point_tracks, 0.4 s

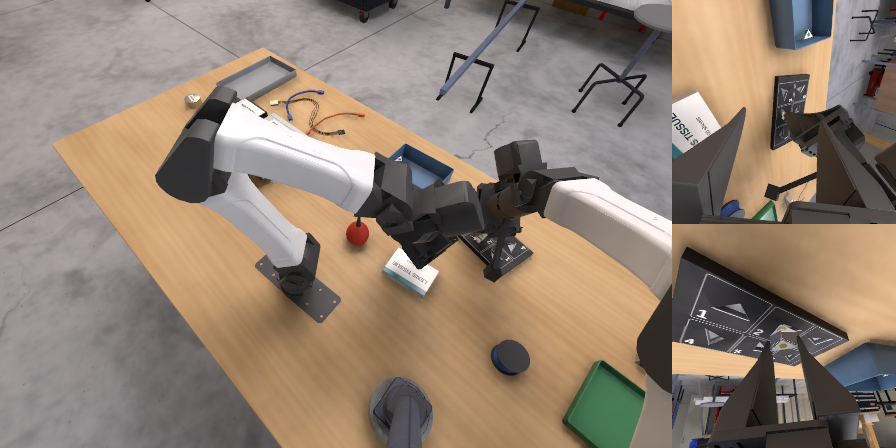R 325 23 713, 8 13 99, -99 -12 9, 27. L 172 -31 626, 51 2 86, 68 -63 -39, 75. Camera 634, 0 -57 -82
0: (505.8, 227.1, 0.594)
1: (492.4, 234.9, 0.710)
2: (470.7, 232.3, 0.715)
10: (403.2, 202.5, 0.523)
11: (443.2, 191.0, 0.607)
12: (405.0, 222.6, 0.644)

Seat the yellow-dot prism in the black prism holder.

0: (503.7, 219.3, 0.599)
1: (491.6, 234.0, 0.712)
2: (470.4, 231.8, 0.717)
10: (403.2, 202.6, 0.523)
11: (443.2, 191.0, 0.607)
12: (405.0, 222.6, 0.644)
